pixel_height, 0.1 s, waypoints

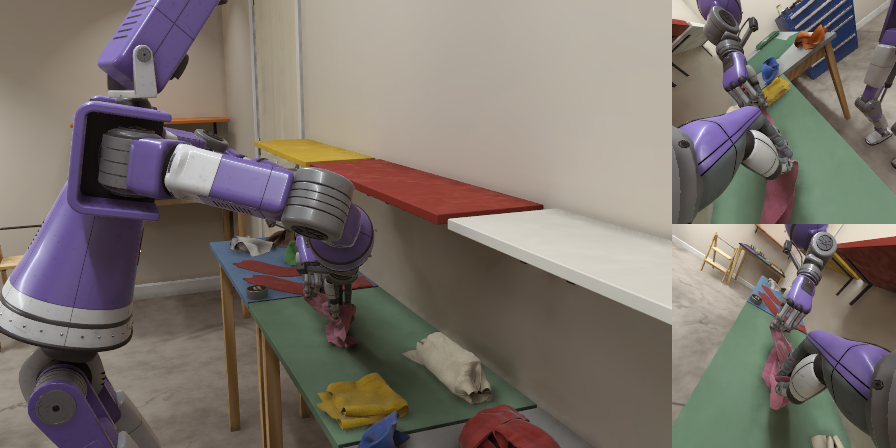R -12 496 1351, -1 99 17, -4 -17 98, 0, tips 14 40 123, 21 54 125, 4 54 124, -12 51 122. L -75 501 1512, 0 100 0, -31 0 95, 0, tips 15 -40 123, 21 -54 125, 4 -55 124, -13 -50 122. Base. Camera 605, 0 22 98, 100 2 0

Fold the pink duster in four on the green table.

R328298137492499500501t501505498i500496499m500498499r500498499 L302278131500494500500t501494498i500506498m500500500r500500500 B500500500
